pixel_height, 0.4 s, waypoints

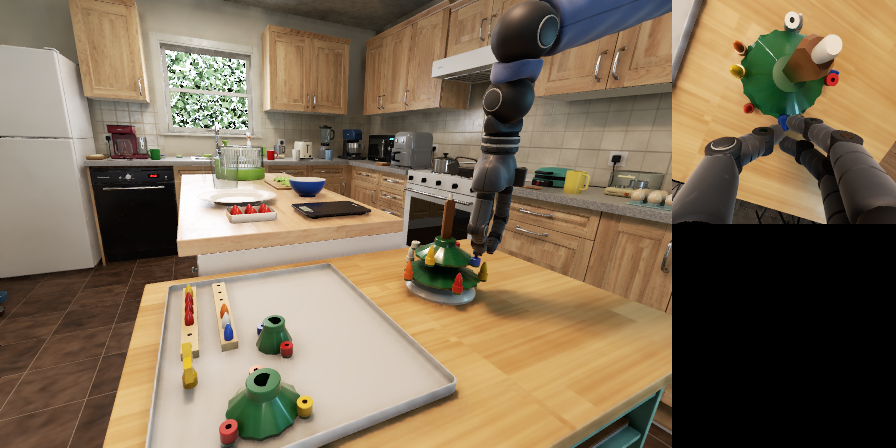R 296 189 587, 4 99 10, 65 -10 75, 0, tips 0 -11 176, 15 12 178, -15 4 176. Base. Camera 318, 1 26 97, 100 -3 0

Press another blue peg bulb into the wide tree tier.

R481247119500500500500t500519490i500480490m500490495 B500500500
